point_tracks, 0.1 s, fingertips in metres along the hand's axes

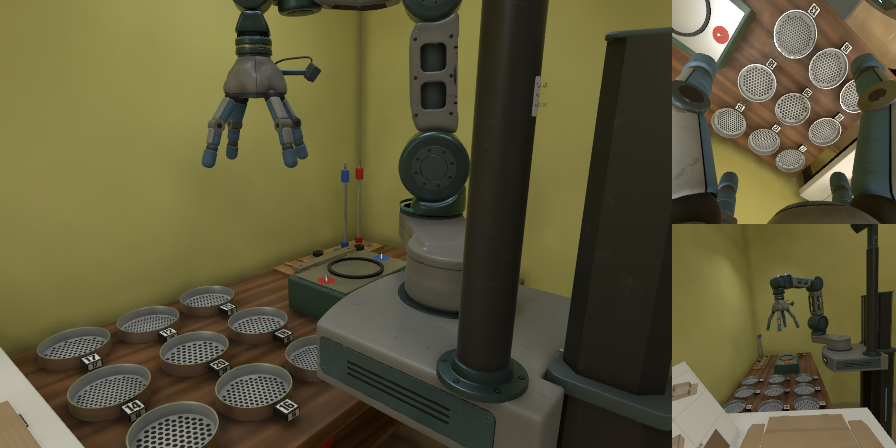R -134 -121 817, 1 97 24, -75 16 -64, 160, tips 0 -93 158, 93 0 158, 0 93 158, -93 0 158. Base. Camera 478, 0 -97 -26
0: (254.3, 80.9, 0.789)
1: (299.3, 150.0, 0.875)
2: (209.6, 156.9, 0.760)
3 thumb: (0.000, -0.093, 0.158)
4 index: (0.093, 0.000, 0.158)
5 middle: (0.000, 0.093, 0.158)
6 ring: (-0.093, 0.000, 0.158)
base: (0.000, 0.000, 0.000)

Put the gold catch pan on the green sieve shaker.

0: (276.4, 99.7, 0.910)
1: (316.0, 160.2, 0.986)
2: (234.2, 164.3, 0.888)
